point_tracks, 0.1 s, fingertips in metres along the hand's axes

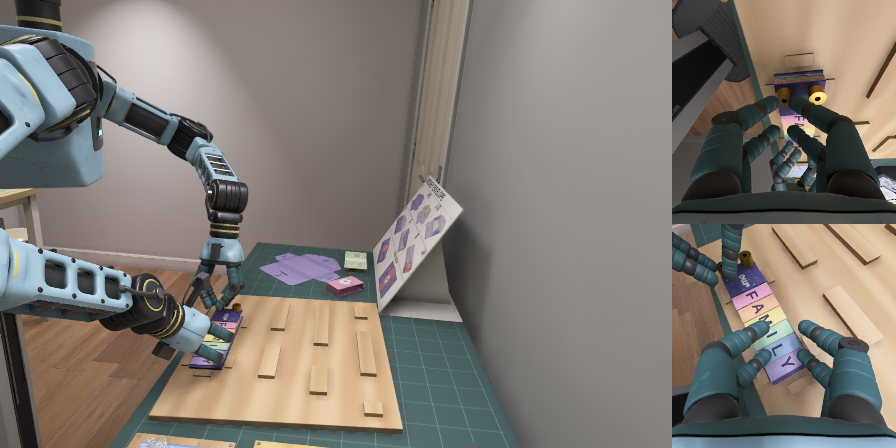R -224 215 747, 25 49 83, 88 24 -41, 29, tips 19 -22 131, 19 23 131, -19 23 131, -19 -23 131. L -248 161 862, -10 99 -1, 99 10 -8, 9, tips 19 12 131, 19 -13 132, -19 -12 131, -19 12 131. Base. Camera 481, 7 -96 -29
0: (173.3, 322.3, 0.647)
1: (201.5, 336.9, 0.757)
2: (222.0, 346.5, 0.737)
3 thumb: (0.019, -0.022, 0.131)
4 index: (0.019, 0.023, 0.131)
5 middle: (-0.019, 0.023, 0.131)
6 ring: (-0.019, -0.023, 0.131)
10: (222.3, 243.0, 0.863)
11: (223.1, 300.9, 0.860)
12: (209.7, 299.3, 0.863)
13 thumb: (0.019, 0.012, 0.131)
14 index: (0.019, -0.013, 0.132)
15 middle: (-0.019, -0.012, 0.131)
16 ring: (-0.019, 0.012, 0.131)
base: (0.000, 0.000, 0.000)

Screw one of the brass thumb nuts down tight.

0: (173.7, 325.5, 0.648)
1: (201.6, 339.6, 0.758)
2: (222.0, 349.4, 0.738)
5 middle: (-0.019, 0.020, 0.131)
6 ring: (-0.019, -0.020, 0.131)
10: (228.4, 245.6, 0.858)
11: (216.1, 302.5, 0.857)
12: (209.5, 297.5, 0.875)
14 index: (0.019, -0.012, 0.132)
15 middle: (-0.019, -0.011, 0.131)
